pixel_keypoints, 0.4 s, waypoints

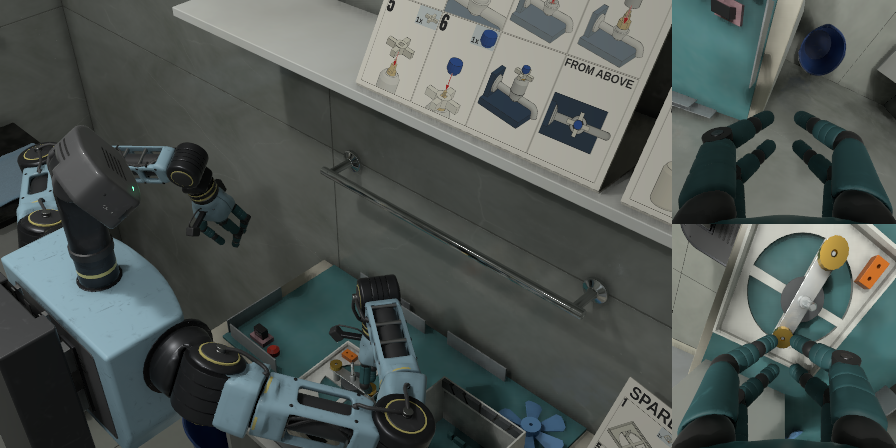R 82 298 1588, 4 80 60, 26 -59 77, 12, tips 19 -14 131, 19 14 131, -19 13 131, -19 -13 131. L -221 21 1794, 29 60 74, -89 -12 44, 20, tips 18 18 131, 19 -18 131, -19 -17 131, -19 18 131. Camera 1264, -5 -80 -60

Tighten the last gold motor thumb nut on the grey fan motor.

R538677496534750500544741492t500500500i500500500m500501500r500500500 L372460500386512501404515499t501500500i500500501m500500500r500500500
